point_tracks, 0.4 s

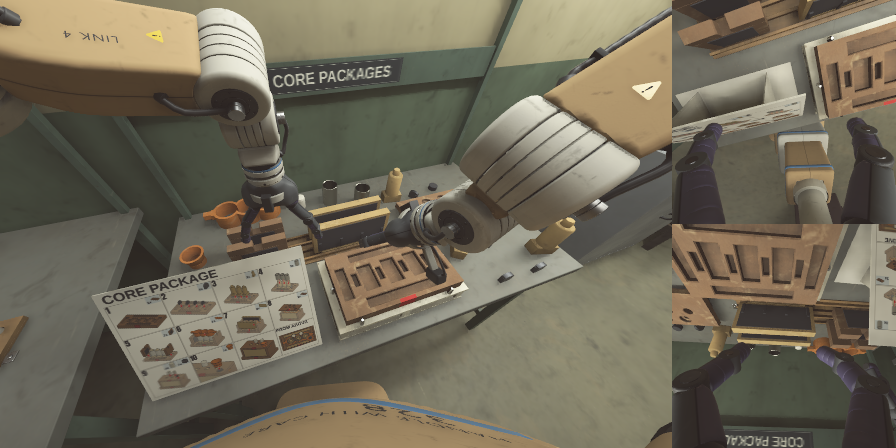R 102 25 459, -19 16 97, -94 25 -23, 70, tips 0 -44 146, 0 43 146. L -112 24 465, 0 68 73, 100 -6 6, 126, tips 0 75 146, 0 -74 147. Base. Camera 687, 0 -68 -74
0: (416.2, 226.8, 0.343)
1: (403.6, 229.7, 0.469)
2: (364.6, 241.1, 0.449)
3: (0.000, -0.044, 0.146)
4: (0.000, 0.043, 0.146)
10: (268.7, 189.1, 0.377)
11: (316.4, 232.6, 0.469)
12: (245.3, 236.9, 0.461)
13: (0.000, 0.075, 0.146)
14: (0.000, -0.074, 0.147)
base: (0.000, 0.000, 0.000)

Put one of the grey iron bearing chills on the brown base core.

0: (416.6, 226.7, 0.343)
1: (403.9, 229.6, 0.470)
2: (364.9, 241.1, 0.449)
3: (0.000, -0.045, 0.146)
10: (269.2, 189.0, 0.377)
11: (316.7, 232.5, 0.469)
12: (245.7, 236.8, 0.461)
base: (0.005, -0.041, 0.012)
